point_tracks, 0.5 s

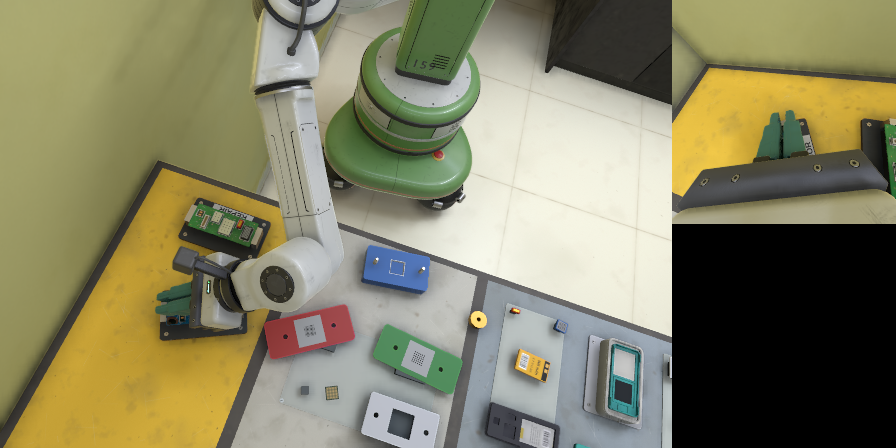R -243 116 653, -85 25 47, -5 -92 39, 8. Base. Camera 1591, 11 -39 -92
0: (228.8, 288.1, 0.596)
1: (167.3, 312.3, 0.647)
2: (169.1, 293.3, 0.658)
base: (0.000, 0.000, 0.000)

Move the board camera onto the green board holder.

0: (241.0, 234.2, 0.619)
1: (182.0, 246.7, 0.680)
2: (185.8, 234.5, 0.688)
